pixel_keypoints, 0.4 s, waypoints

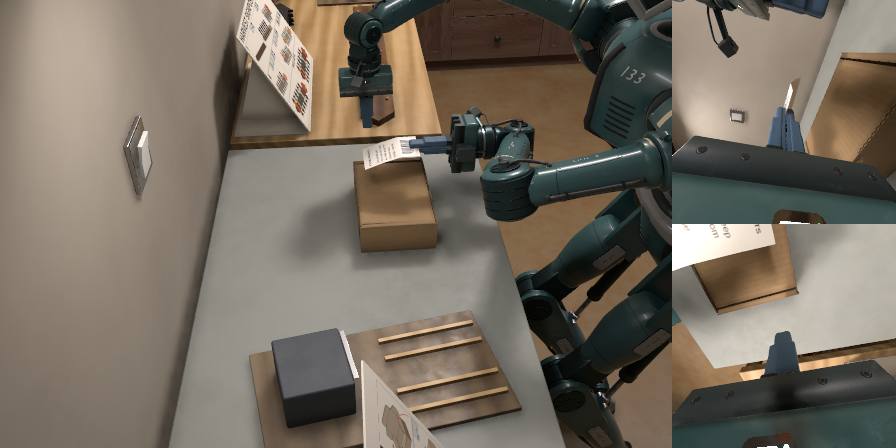R 68 -224 1544, 7 78 62, -100 6 3, 0. L 159 -156 1426, -100 6 -1, 4 79 62, 0. Base. Camera 927, -5 -78 -62

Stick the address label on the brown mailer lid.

R528270499534345499525346499 L633393508575415517574404517 B500500500
